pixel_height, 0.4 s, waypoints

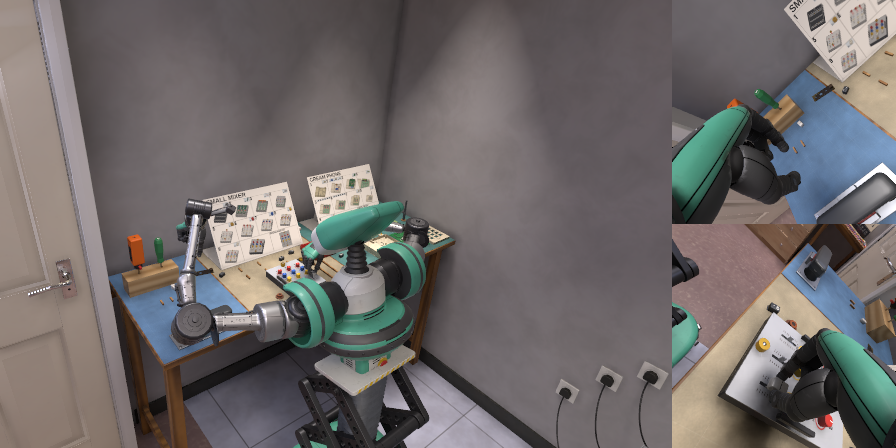R -12 1007 1536, -3 100 1, -73 -2 -68, 3, tips 15 33 125, 16 57 126, 6 45 63, -10 43 56, -22 42 51. L -386 772 1264, 0 100 0, 51 0 -86, 15, tips 15 -26 124, 15 -68 125, 6 -44 74, -9 -40 66, -21 -39 60. Base. Camera 1065, 4 45 89, 100 -8 0

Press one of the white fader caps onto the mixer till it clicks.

R312269069500500499497t501510497i502491497m500500500r500500500l500500500 L196248292500500500499t500501500i500500500m500500500r500500500l500500500 B500500500
